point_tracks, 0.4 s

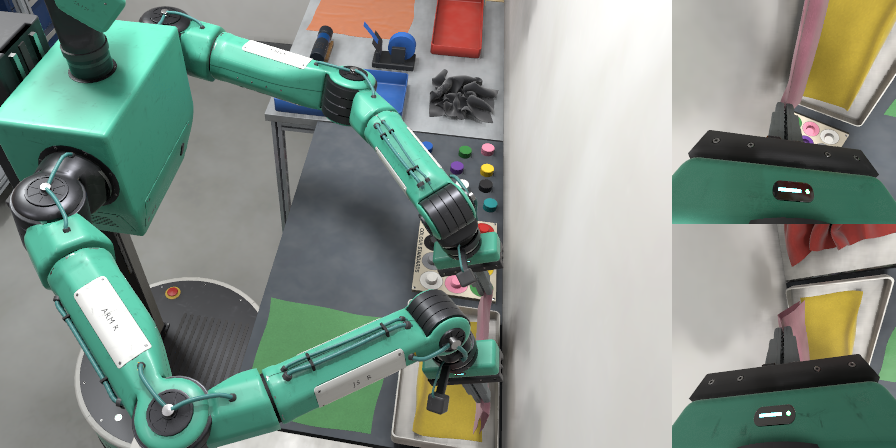R 233 272 1006, 44 65 62, -88 17 44, 2. L 270 115 1141, 44 65 62, -88 17 44, 2. Base. Camera 1092, 0 -66 -75
0: (456.5, 353.8, 0.931)
1: (487.1, 392.5, 1.001)
2: (473.6, 393.2, 1.011)
10: (462.7, 244.9, 1.066)
11: (477.4, 287.2, 1.145)
12: (489.3, 285.6, 1.136)
base: (0.000, 0.000, 0.000)

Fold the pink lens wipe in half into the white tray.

0: (454.7, 361.2, 0.949)
1: (486.4, 398.6, 1.017)
2: (474.4, 399.4, 1.026)
10: (460.7, 253.7, 1.083)
11: (477.8, 294.6, 1.161)
12: (488.4, 293.1, 1.151)
